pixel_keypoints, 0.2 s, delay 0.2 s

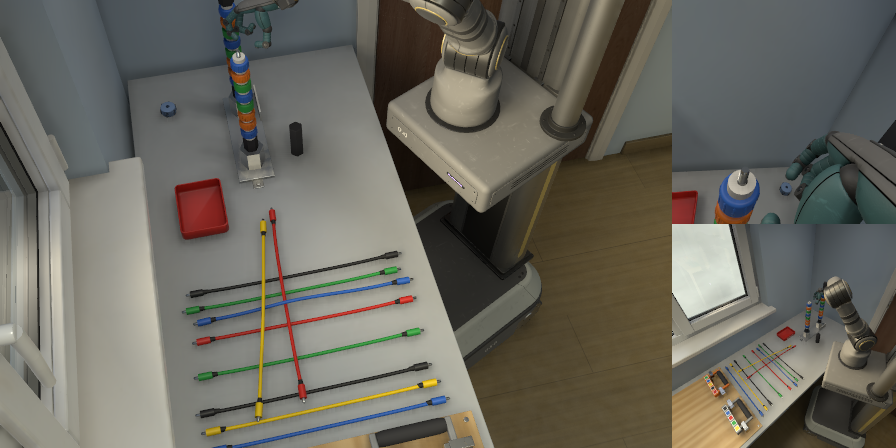R -173 -346 1475, -19 83 52, -90 -35 24, 22, tips 14 15 90, 13 64 92, 5 36 62. Base. Camera 1344, 0 -57 -82

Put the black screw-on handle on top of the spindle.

R426130507428216506409207506t500499500i500500500m500500500 B500500500
